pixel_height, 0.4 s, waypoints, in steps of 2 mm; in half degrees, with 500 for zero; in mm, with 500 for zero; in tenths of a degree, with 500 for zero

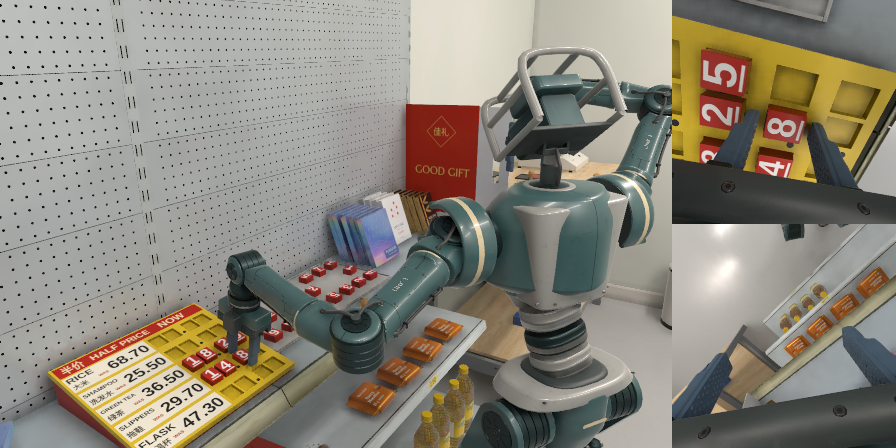R 522 299 1431, 0 100 0, -93 0 -38, 110. L -221 591 978, -14 99 10, 79 17 -58, 50. Base. Camera 1561, -1 30 95, 100 4 0

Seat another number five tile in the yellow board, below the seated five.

L260326501498501497500 B500500500
